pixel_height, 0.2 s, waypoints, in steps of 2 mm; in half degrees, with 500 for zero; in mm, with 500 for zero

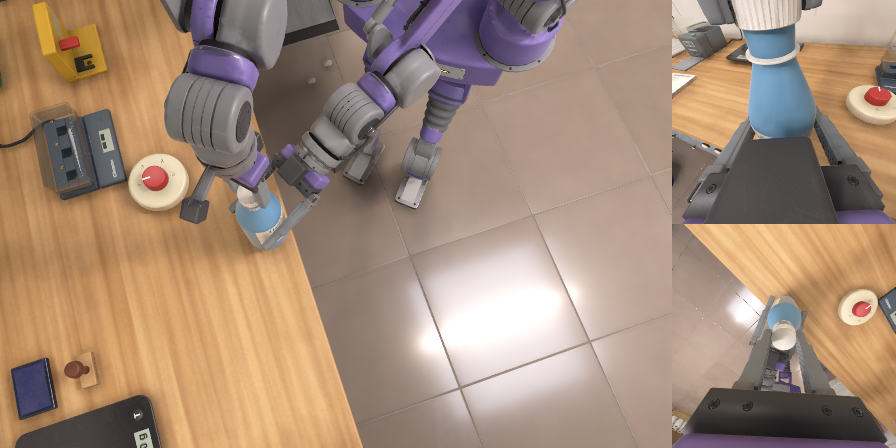R -127 739 254, 1 100 0, -87 1 50, 35. L -140 863 243, -68 42 -60, -67 0 74, 71. Camera 1851, -1 96 27, 100 1 0

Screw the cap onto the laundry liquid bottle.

R249192554500500500466 L252223494500500500490
